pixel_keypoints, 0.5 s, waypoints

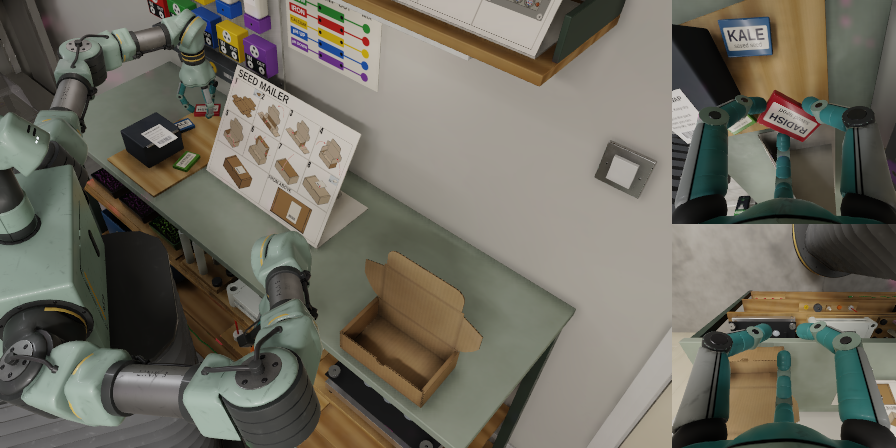R -83 217 1091, -1 69 72, -30 -69 66, 34, tips 0 -24 146, 22 13 147, -22 12 147. L -368 -323 1689, 0 69 72, 46 -64 61, 48, tips 0 32 146, 27 -15 146, -29 -17 146. Base. Camera 1106, 0 -69 -72

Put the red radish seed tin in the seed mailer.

R450619501457695502450661499t500500500i500500500m500500500 L348257466362309465350324469t500492497i491505497m511509496 B500500500
